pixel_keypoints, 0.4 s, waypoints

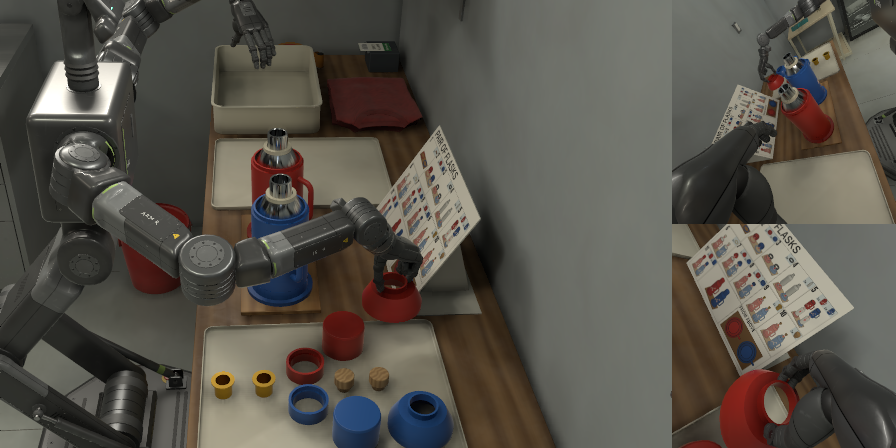R 119 116 1640, -3 83 56, 80 -31 51, 51, tips 15 14 124, 24 80 125, 6 80 125, -10 42 56, -22 42 51. L -232 -429 2037, -4 82 56, -51 -50 70, 96, tips 15 30 112, 21 -123 113, 4 -123 114, -12 -124 110, -29 -119 90. Base. Camera 1181, 4 -82 -57

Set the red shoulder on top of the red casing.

R543442505530524505546506506t501522496i499487498m500488497r500501499l501499501 L409183500400239500419263500t500501500i500500500m500500500r500500500l500499499 B499500500
